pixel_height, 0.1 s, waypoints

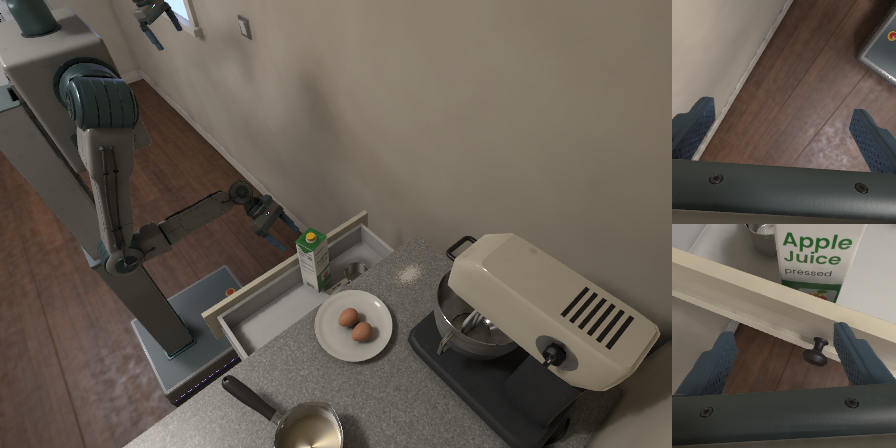R -194 917 788, 65 70 -29, -41 -1 -91, 79. L -623 514 1411, 26 96 10, -37 19 -91, 110. Camera 1053, -3 74 68, 100 4 0

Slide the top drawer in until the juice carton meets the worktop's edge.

R290246090501494500497 L168036539500500500500
